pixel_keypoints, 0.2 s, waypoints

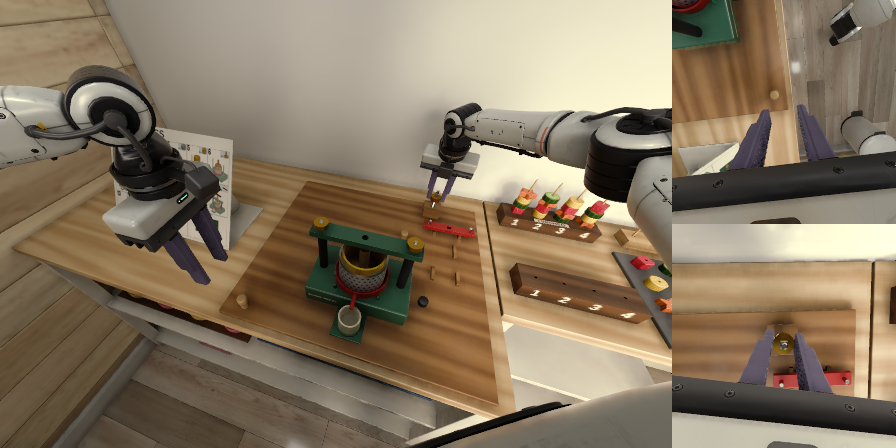R 307 -88 748, 12 52 85, 89 32 -33, 29. L -215 71 419, 0 71 70, -28 67 -68, 39. Base. Head -14 45. Camera 550, 0 -71 -71

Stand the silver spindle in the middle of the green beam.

R610408488594449487606454492 L342482500363581500385541500 B500500500 E501500
